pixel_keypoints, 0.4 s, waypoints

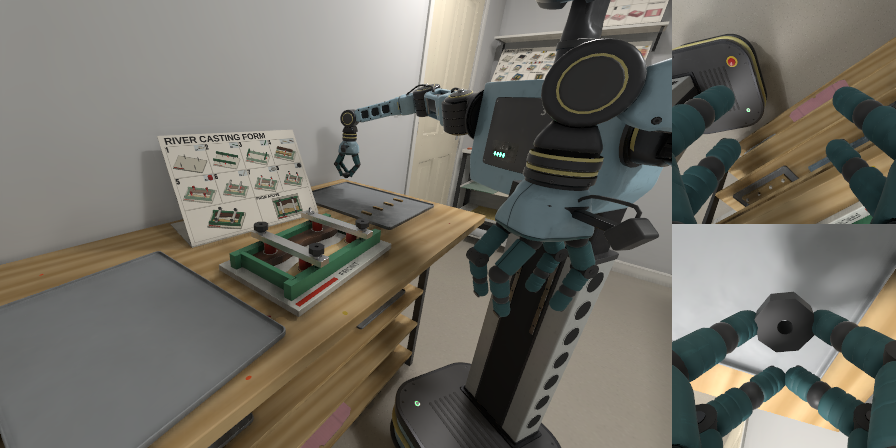R 50 -221 1287, -4 92 40, -95 -15 27, 26, tips 19 -20 130, 19 22 131, -19 8 126, -19 -7 126. L 215 81 352, -3 92 39, -98 4 -17, 56, tips 19 36 131, 19 -36 131, -19 -36 131, -19 36 131. Base. Camera 376, 4 -92 -39

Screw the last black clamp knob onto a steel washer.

R508378421510424433503425413t500509498i500483494m500499500r500501500 L713455500650605499709598501i500500500m500500500r500500500 B500500500
